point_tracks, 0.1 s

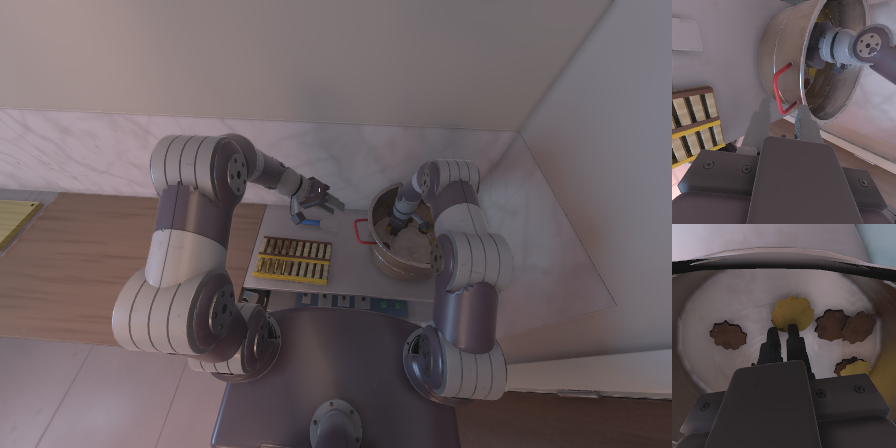R 229 26 922, 0 55 84, 57 -69 45, 12. L -2 -47 715, 69 33 64, 71 -14 -69, 32. Base. Camera 1615, 0 -55 -84
0: (401.6, 211.5, 0.821)
1: (392.4, 232.6, 0.915)
2: (396.2, 226.9, 0.929)
10: (303.2, 190.4, 0.638)
11: (340.7, 205.5, 0.697)
12: (328.4, 208.8, 0.732)
base: (0.000, 0.000, 0.000)

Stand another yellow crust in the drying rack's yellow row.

0: (400.7, 208.6, 0.820)
1: (389.7, 233.1, 0.906)
2: (397.2, 221.7, 0.934)
10: (303.2, 190.4, 0.637)
11: (340.7, 205.6, 0.696)
12: (328.4, 208.8, 0.732)
